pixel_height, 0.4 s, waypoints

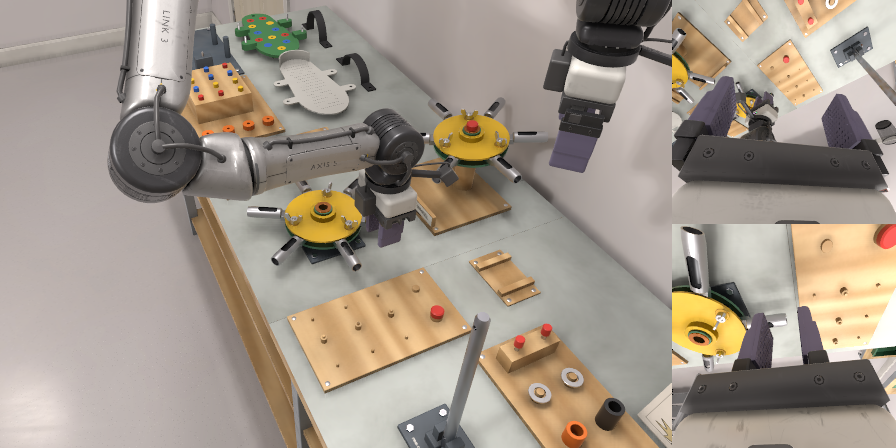R 79 642 677, 0 100 0, 43 0 -90, 30. L 281 382 566, 0 100 0, -37 0 -93, 94. Base. Camera 756, 0 68 73, 100 0 0

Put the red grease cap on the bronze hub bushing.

R433274097500500500500 L572133375 B500500500
